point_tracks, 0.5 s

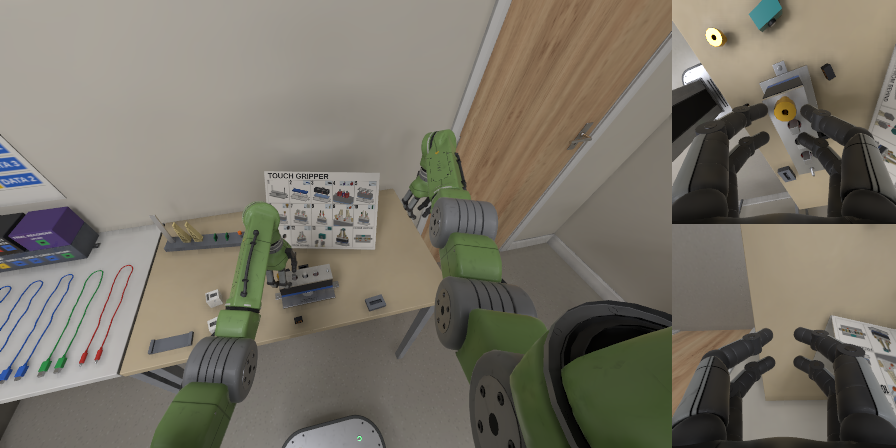R 280 -43 875, 0 67 74, -98 16 -14, 22, tips 18 -19 146, 18 19 147, -18 19 146, -18 -19 146. L -155 159 782, 9 68 72, 16 -73 67, 35, tips 19 25 147, 18 -26 147, -18 -25 147, -18 25 147. Base. Camera 819, 0 -67 -74
0: (425.3, 183.2, 0.786)
1: (421.9, 209.6, 0.878)
2: (410.6, 211.5, 0.872)
3: (0.018, -0.019, 0.146)
4: (0.018, 0.019, 0.147)
5: (-0.018, 0.019, 0.146)
6: (-0.018, -0.019, 0.146)
10: (274.5, 251.1, 0.695)
11: (287.3, 267.1, 0.800)
12: (282.2, 282.4, 0.764)
13: (0.019, 0.025, 0.147)
14: (0.018, -0.026, 0.147)
15: (-0.018, -0.025, 0.147)
16: (-0.018, 0.025, 0.147)
base: (0.000, 0.000, 0.000)

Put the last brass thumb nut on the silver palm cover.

0: (425.3, 183.2, 0.786)
1: (422.0, 209.6, 0.878)
2: (410.7, 211.5, 0.872)
10: (265.2, 249.2, 0.664)
11: (273.9, 266.0, 0.771)
12: (277.7, 281.8, 0.733)
13: (0.019, 0.027, 0.147)
14: (0.018, -0.028, 0.147)
15: (-0.018, -0.026, 0.147)
16: (-0.018, 0.027, 0.147)
